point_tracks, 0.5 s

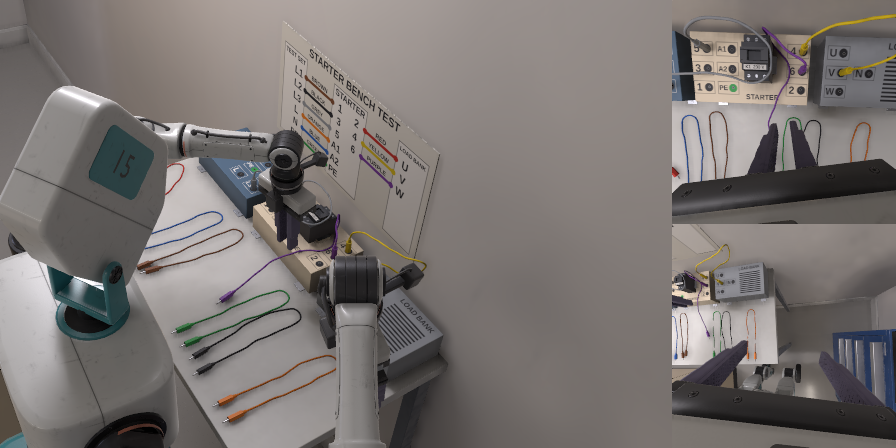R 27 206 1111, 1 53 85, 37 79 -49, 128. L -107 34 1645, -4 69 72, 71 53 -47, 22. Base. Camera 1309, 10 -73 -68
0: (353.7, 328.2, 1.010)
1: (334.6, 318.9, 1.148)
2: (372.5, 406.4, 1.075)
10: (286.0, 199.6, 1.559)
11: (292.8, 243.6, 1.636)
12: (280.0, 233.4, 1.655)
base: (0.000, 0.000, 0.000)

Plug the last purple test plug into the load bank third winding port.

0: (353.8, 328.3, 1.010)
1: (334.6, 319.0, 1.148)
2: (372.6, 406.5, 1.075)
10: (272.1, 214.2, 1.621)
11: (265.3, 263.7, 1.669)
12: (252.8, 253.7, 1.689)
